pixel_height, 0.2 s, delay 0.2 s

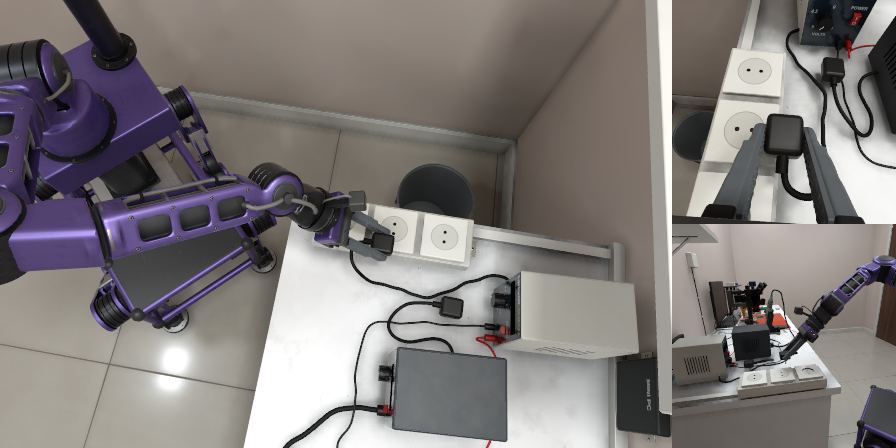R 80 839 248, 69 71 -13, -18 0 -98, 35. Camera 934, 0 95 32, 100 0 0

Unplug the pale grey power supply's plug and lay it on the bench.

R364271050500500500465
